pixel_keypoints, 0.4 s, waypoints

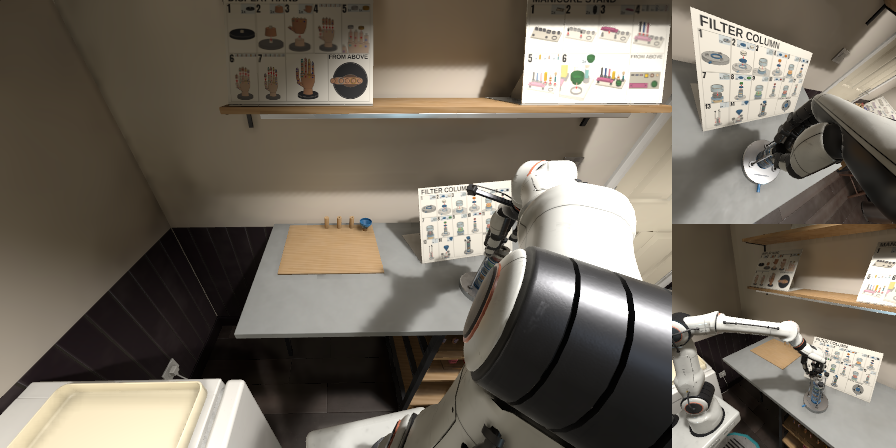R 468 66 673, 0 82 58, 65 -44 62, 18, tips 21 47 177, 34 86 179, 9 87 178, -14 57 94, -30 55 84. Base. Camera 1553, 0 -82 -57

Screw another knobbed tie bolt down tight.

R670480500650532512656528488t501505498i499496498m500494498r500501500l500500500 B500500500
